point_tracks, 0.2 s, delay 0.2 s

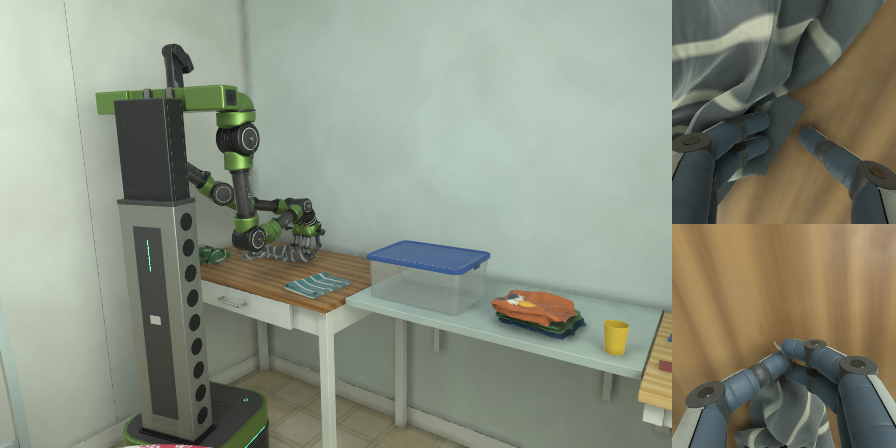R -109 139 2219, -3 99 15, -70 9 -71, 0, tips 0 -5 141, 12 6 144, -12 6 144. L -176 133 2399, 1 99 16, 48 -14 87, 26, tips 0 22 145, 12 -21 147, -12 -21 147. Base. Camera 1400, -2 -98 -20
0: (311.5, 227.5, 2.201)
1: (312.6, 253.3, 2.226)
2: (309.3, 253.8, 2.212)
3: (0.000, -0.005, 0.141)
4: (0.012, 0.006, 0.144)
5: (-0.012, 0.006, 0.144)
10: (298.6, 226.1, 2.380)
11: (301.6, 249.3, 2.419)
12: (296.5, 251.1, 2.379)
13: (0.000, 0.022, 0.145)
14: (0.012, -0.021, 0.147)
15: (-0.012, -0.021, 0.147)
base: (0.000, 0.000, 0.000)

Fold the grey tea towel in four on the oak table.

0: (311.5, 227.5, 2.201)
1: (312.6, 253.3, 2.227)
2: (309.3, 253.8, 2.212)
3: (0.000, 0.010, 0.133)
4: (0.012, -0.008, 0.137)
5: (-0.012, -0.008, 0.137)
10: (298.2, 227.3, 2.378)
11: (301.1, 250.5, 2.416)
12: (296.0, 252.3, 2.377)
13: (0.000, 0.022, 0.146)
14: (0.012, -0.022, 0.147)
